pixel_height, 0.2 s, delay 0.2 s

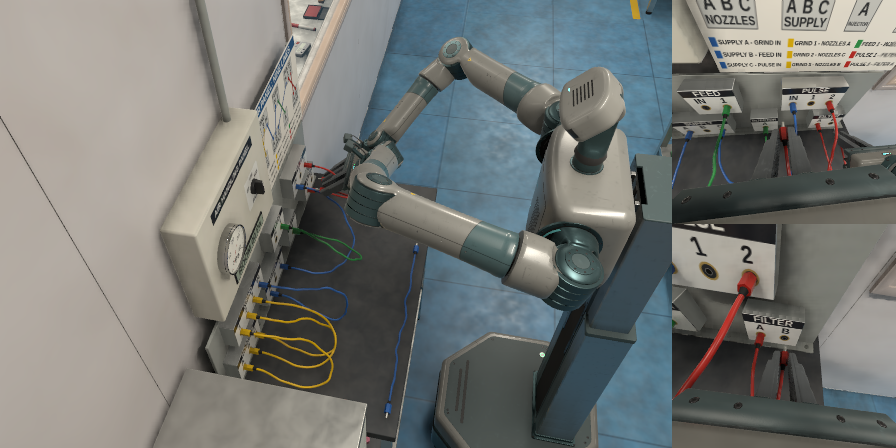R -91 1430 1456, -69 71 16, 22 0 97, 16. L -85 1279 1255, -67 70 26, 21 -16 96, 16. Base. Camera 1515, -3 75 66, 100 4 0

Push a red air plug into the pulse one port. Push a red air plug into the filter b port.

R324178080500501500484 L326188237500500500484 B500500500
